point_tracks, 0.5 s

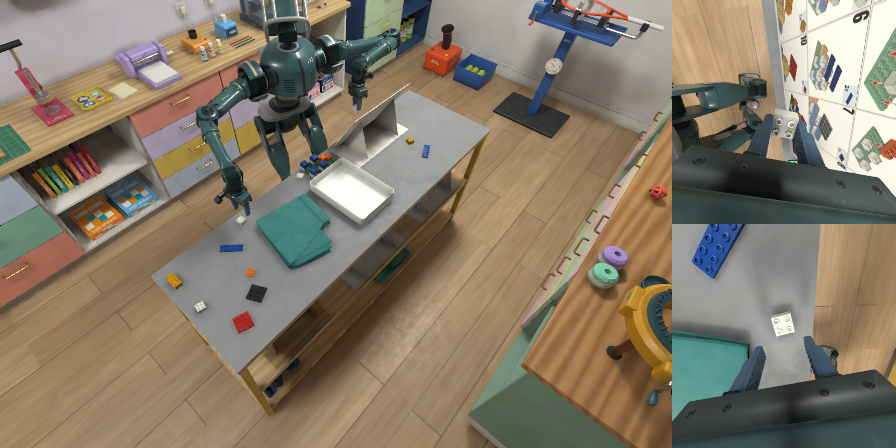R -404 -61 1606, -1 60 80, -85 -42 31, 54. L 105 -596 1886, -1 60 80, 47 71 -53, 30. Base. Camera 2114, 1 -60 -80
0: (235.2, 189.9, 1.511)
1: (247.7, 212.4, 1.595)
2: (234.4, 205.3, 1.618)
10: (357.1, 83.4, 1.791)
11: (358.3, 107.6, 1.873)
12: (353.3, 102.2, 1.900)
base: (0.000, 0.000, 0.000)

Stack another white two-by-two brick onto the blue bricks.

0: (232.6, 194.4, 1.512)
1: (245.3, 216.7, 1.595)
2: (231.8, 209.7, 1.618)
10: (357.2, 83.5, 1.791)
11: (357.9, 107.2, 1.875)
12: (353.8, 102.7, 1.897)
